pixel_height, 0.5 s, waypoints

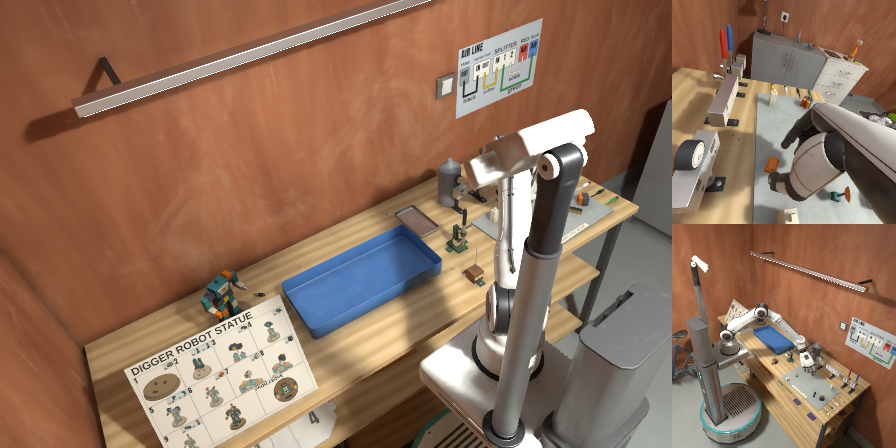R 507 1189 1413, -5 95 31, 99 1 13, 30, tips 21 32 176, 21 104 179, 9 62 106, -14 57 94, -30 55 85. Base. Camera 1251, -8 65 75, 99 12 0

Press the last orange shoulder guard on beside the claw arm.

R510201055500500499500t500500500i500500500m500499499r500500500l500500500
